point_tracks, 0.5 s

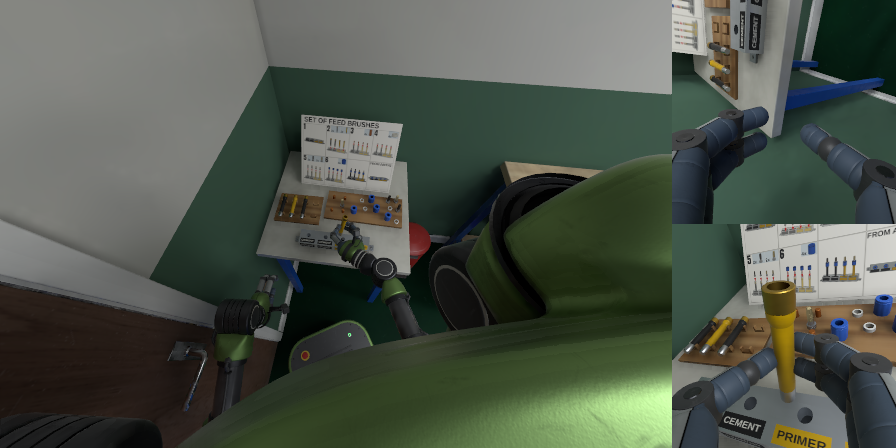R 25 11 824, -23 -64 73, 97 -8 22, 9, tips 0 -13 143, 12 13 146, -12 13 146. L -208 201 729, 5 -31 95, -4 95 31, 26, tips 0 22 145, 12 -21 147, -12 -21 147. Base. Head -22 60. Camera 845, 0 -50 -86
0: (350.8, 249.8, 0.736)
1: (338.0, 226.4, 0.821)
2: (345.5, 225.8, 0.827)
3: (0.000, -0.013, 0.143)
4: (0.012, 0.013, 0.146)
5: (-0.012, 0.013, 0.146)
10: (257.4, 309.8, 0.615)
11: (271.6, 290.7, 0.736)
12: (270.8, 278.6, 0.722)
13: (0.000, 0.022, 0.145)
14: (0.012, -0.021, 0.147)
15: (-0.012, -0.021, 0.147)
base: (0.000, 0.000, 0.000)
head: (-0.392, 1.044)

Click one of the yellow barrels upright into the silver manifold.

0: (348.5, 258.6, 0.749)
1: (340.5, 231.7, 0.829)
2: (345.9, 231.2, 0.830)
3: (0.000, 0.015, 0.127)
4: (0.012, -0.013, 0.132)
5: (-0.012, -0.013, 0.132)
10: (257.4, 309.7, 0.615)
11: (271.6, 290.7, 0.736)
12: (270.9, 278.5, 0.722)
head: (-0.389, 1.042)
